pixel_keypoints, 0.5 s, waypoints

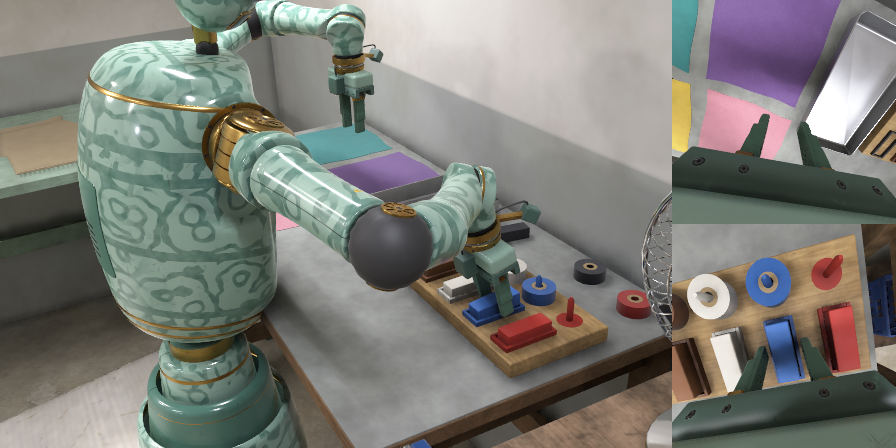R 254 120 1121, 31 80 52, 41 38 -83, 46. L 38 -219 1542, 8 89 45, 52 35 -78, 41. Base. Camera 689, -8 -89 -45

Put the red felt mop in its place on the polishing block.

R643487483 L512269500 B500500500
